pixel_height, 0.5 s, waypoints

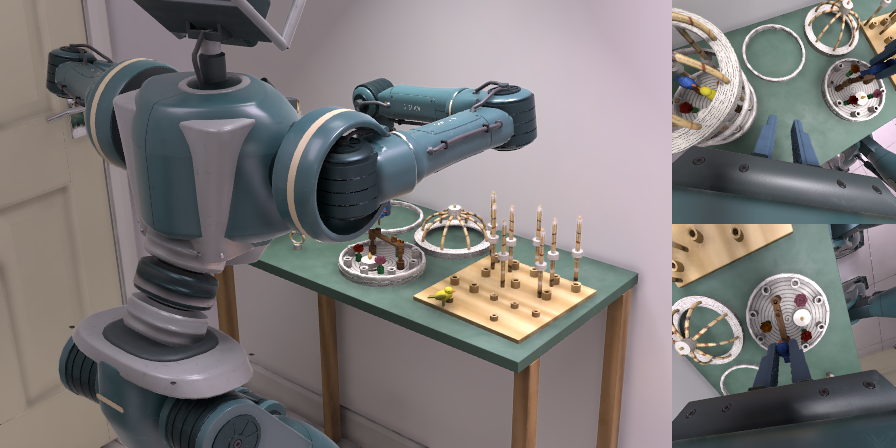R 50 759 1729, 2 100 0, -80 1 -60, 16. L -102 753 1849, 54 84 9, 16 0 -99, 21. Base. Camera 864, -2 41 91, 100 4 0

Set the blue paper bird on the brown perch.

R377212098501500500499 L295184110500500500499 B499500500
